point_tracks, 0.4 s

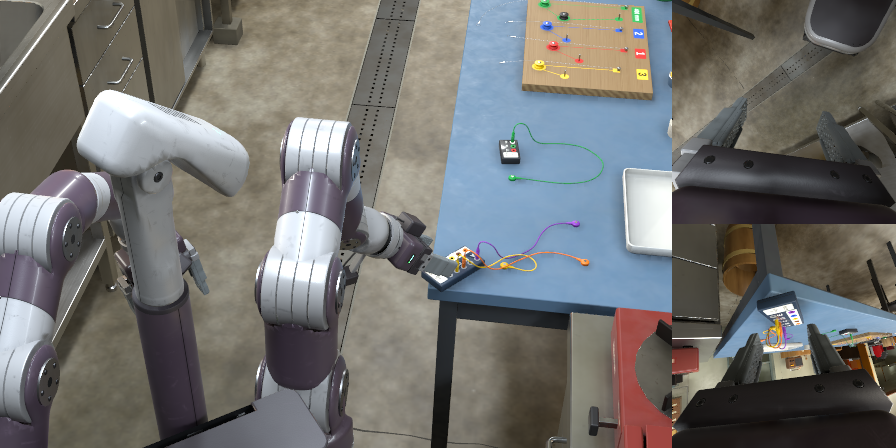R 160 51 1726, 66 23 72, -52 -55 66, 58. L -250 118 1639, 20 72 66, -82 49 -29, 91. Camera 1216, -2 -76 -65
0: (387.6, 238.1, 1.641)
1: (448.3, 268.7, 1.701)
2: (420.1, 241.1, 1.752)
10: (146.8, 244.9, 1.559)
11: (140.0, 319.2, 1.623)
12: (202.6, 281.8, 1.655)

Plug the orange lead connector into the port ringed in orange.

0: (384.8, 207.7, 1.646)
1: (443.3, 251.6, 1.690)
2: (429.1, 223.9, 1.741)
10: (191.3, 241.7, 1.579)
11: (208.2, 313.8, 1.646)
12: (255.6, 262.7, 1.671)
